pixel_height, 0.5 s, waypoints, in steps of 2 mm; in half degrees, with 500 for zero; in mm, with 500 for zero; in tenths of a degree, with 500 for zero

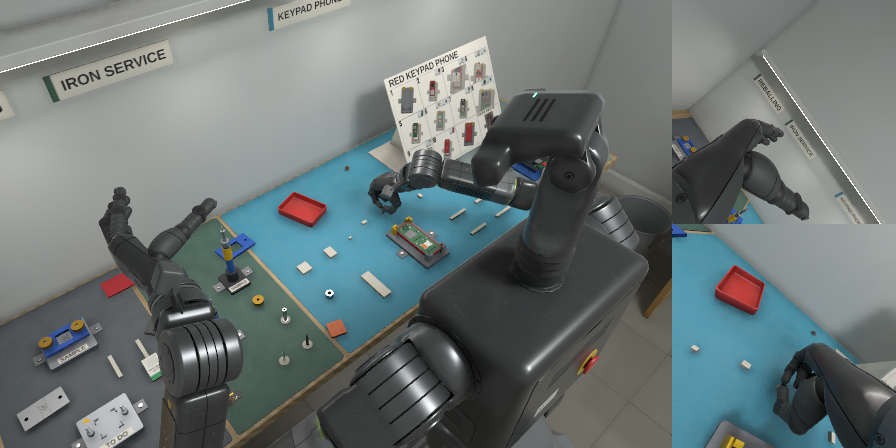R 132 926 973, 0 100 0, -65 0 76, 0, tips 18 36 106, 19 55 107, 6 43 70, -10 40 62, -21 40 56. L -219 444 477, 12 -7 99, 99 0 -12, 96, tips 15 12 123, 21 -106 124, 4 -106 125, -13 -107 122, -28 -104 102. Base. Camera 1743, 1 71 70, 100 -1 0

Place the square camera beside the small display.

R383201421500500500500t501504498i500496498m500500496r500500497l500500497 L163201650
